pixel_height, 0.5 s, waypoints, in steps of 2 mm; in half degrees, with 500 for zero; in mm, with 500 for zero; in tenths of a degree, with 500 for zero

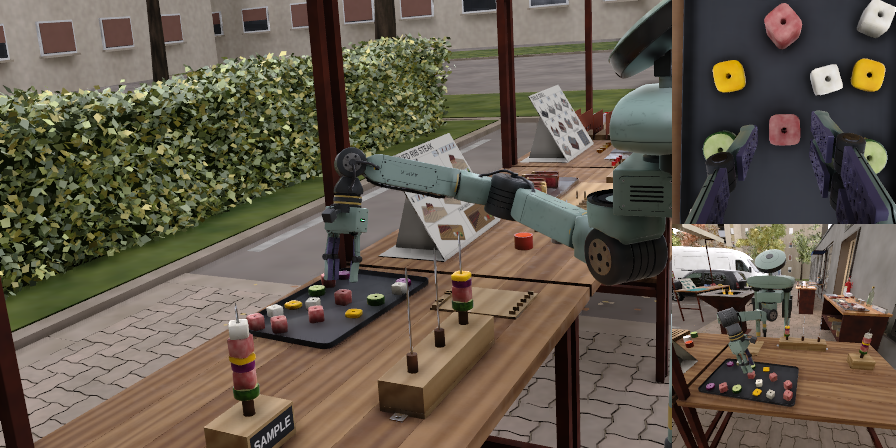R -33 544 1710, -15 96 -24, -84 0 54, 45. Base. Camera 1437, -2 24 97, 100 9 0

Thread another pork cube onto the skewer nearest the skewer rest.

R343289427500498500500 B500500500
